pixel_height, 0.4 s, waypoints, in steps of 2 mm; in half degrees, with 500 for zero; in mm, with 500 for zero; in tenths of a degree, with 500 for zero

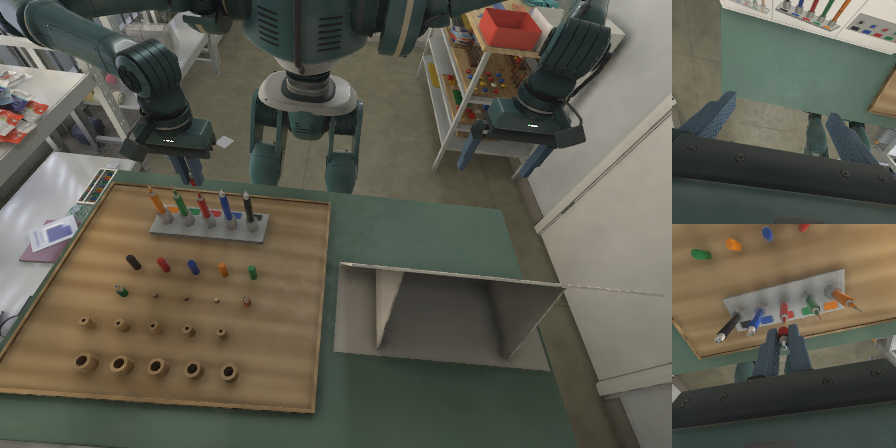R -234 450 423, 0 100 0, -100 0 5, 13. L 327 377 429, 0 100 0, -100 0 6, 110. Base. Camera 1420, 7 80 59, 100 -9 0

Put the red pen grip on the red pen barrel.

R192179482500488500487 L494165522 B500500500
